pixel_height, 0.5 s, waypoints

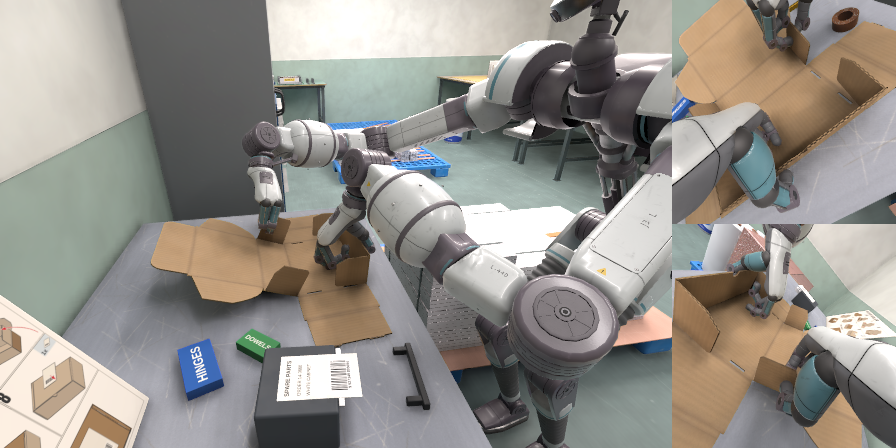R -195 445 860, -17 98 -11, 28 -6 -96, 0, tips 23 46 133, 28 64 136, 9 54 84. L 27 481 756, 35 93 7, 92 -36 14, 29, tips 25 -24 133, 25 -92 134, 9 -54 93. Base. Camera 496, -1 44 90, 100 2 0

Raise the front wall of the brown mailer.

R275225063492501543501t503517491i504483488m500501495 L349268000499500494511t501499500i497476504m500500500 B500500500
